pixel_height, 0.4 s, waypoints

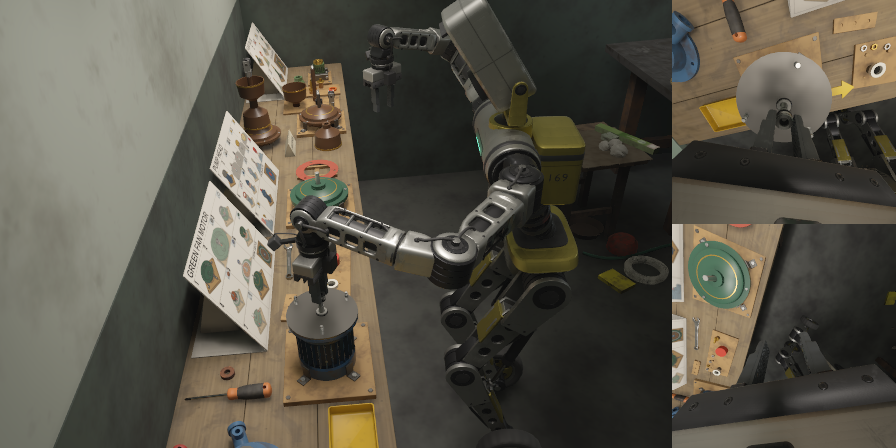R 88 712 1639, 0 100 0, 81 0 59, 44. L -103 835 938, 0 100 0, 43 0 90, 22. Base. Camera 1064, -5 57 82, 100 8 0

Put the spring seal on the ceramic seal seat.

R383104352500500500500 L319294223500500501478
